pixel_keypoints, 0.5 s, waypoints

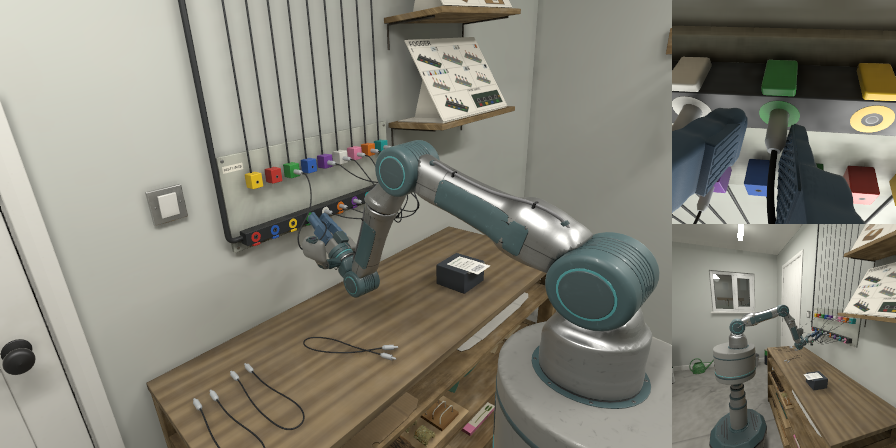R -66 -16 1242, -55 -69 47, -69 5 -72, 26. Base. Camera 716, -9 -93 -35

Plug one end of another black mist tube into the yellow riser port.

R511563460494525474485525484 B500500500
